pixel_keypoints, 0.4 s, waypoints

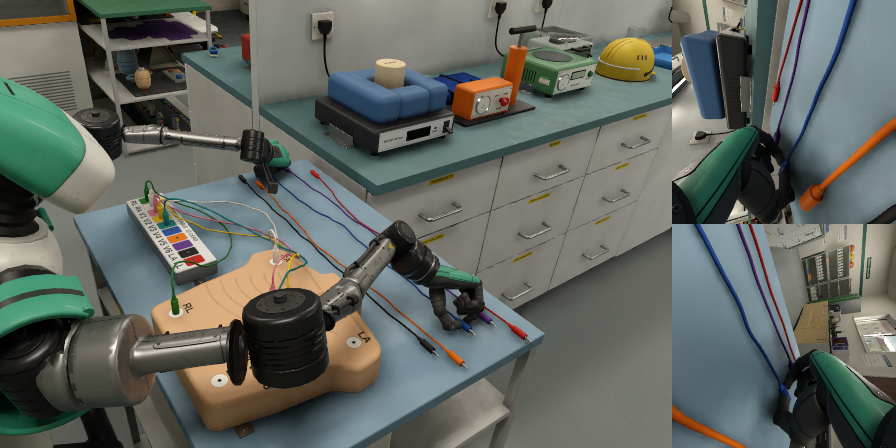R 234 190 998, 31 95 1, 82 -27 50, 0, tips 17 36 106, 18 58 107, 7 43 67, -10 40 59, -21 40 54. L -184 -136 1473, -43 30 85, -80 30 -51, 1, tips 17 -35 106, 19 -57 107, 7 -44 67, -10 -40 60, -21 -40 54. Base. Camera 1523, 5 -84 -53

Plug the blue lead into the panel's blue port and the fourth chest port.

R606554497623651498629646496t502512494i502488494m500500497r500500499l500501498 L447390496429420497433418495t503488493i502512494m500500497r500499497l500499498 B500500500
